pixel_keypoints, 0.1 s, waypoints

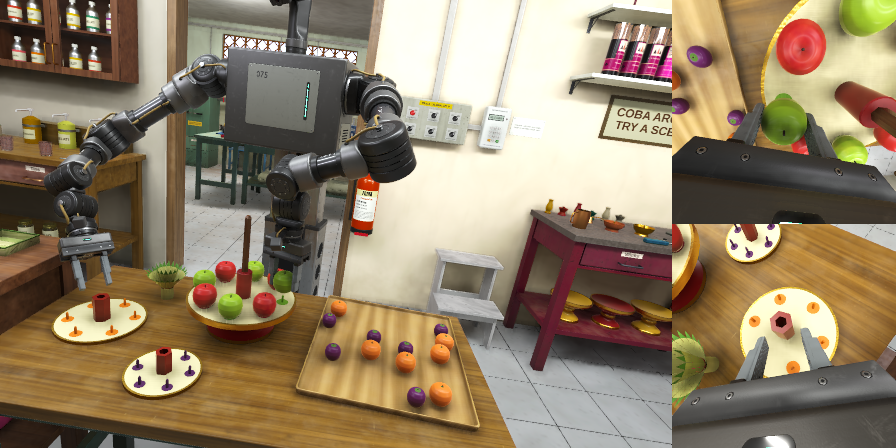R -595 145 952, 35 92 -19, -70 12 -71, 46. L -131 150 978, -13 95 28, -89 -24 38, 54. Base. Camera 578, 13 -95 -29

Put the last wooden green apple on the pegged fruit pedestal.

R256539500281601500251611500 L451534507437593505457605509 B501500500
